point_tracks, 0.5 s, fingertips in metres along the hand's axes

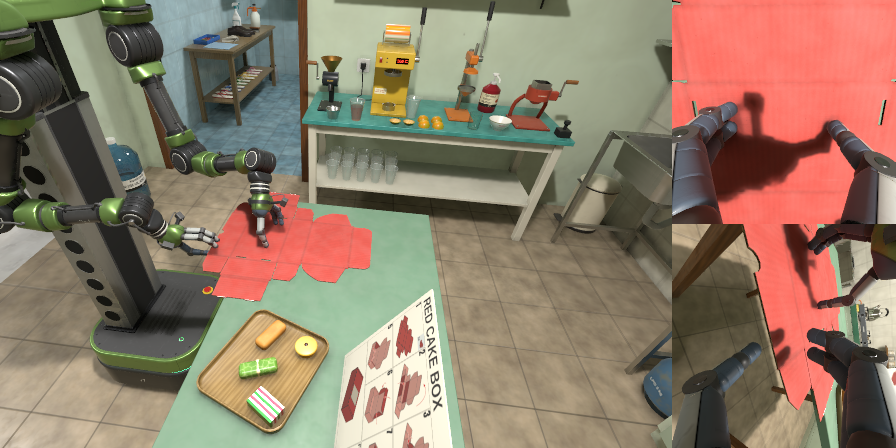R -394 74 1094, 84 33 43, 54 -53 -65, 50, tips 0 -34 146, 12 33 146, -12 33 146. L -211 27 1154, 17 80 58, -22 60 -77, 100, tips 0 58 145, 12 -58 146, -12 -60 146. Base. Camera 1534, 4 -79 -61
0: (169.3, 234.4, 1.042)
1: (206.0, 251.9, 1.116)
2: (212.9, 240.9, 1.071)
3 thumb: (0.000, -0.034, 0.146)
4 index: (0.012, 0.033, 0.146)
5 middle: (-0.012, 0.033, 0.146)
10: (260.5, 200.9, 1.085)
11: (264.4, 242.9, 1.108)
12: (277.3, 220.3, 1.200)
13 thumb: (0.000, 0.058, 0.145)
14 index: (0.012, -0.058, 0.146)
15 middle: (-0.012, -0.060, 0.146)
base: (0.000, 0.000, 0.000)

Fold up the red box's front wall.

0: (176.7, 221.6, 1.010)
1: (213.6, 240.8, 1.084)
2: (221.3, 229.0, 1.039)
4 index: (0.012, 0.033, 0.147)
5 middle: (-0.012, 0.033, 0.147)
10: (260.9, 204.4, 1.094)
11: (264.6, 245.9, 1.118)
12: (277.5, 223.1, 1.210)
13 thumb: (0.000, 0.060, 0.145)
15 middle: (-0.012, -0.056, 0.147)
